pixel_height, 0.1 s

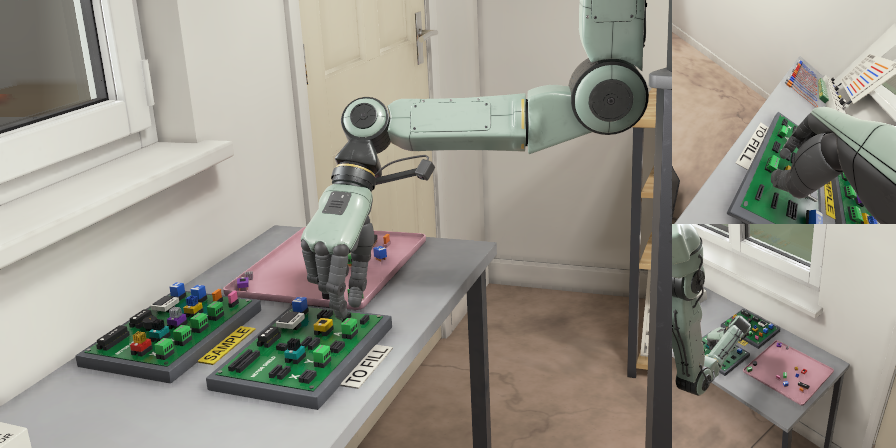R -26 505 1148, -3 100 -3, -49 -3 -87, 11, tips 19 36 149, 20 79 150, 8 54 76, -13 51 68. Camera 576, -3 32 95, 100 9 0

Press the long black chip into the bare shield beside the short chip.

R349280082502497502516t500487500i499511500m500499508r500498506
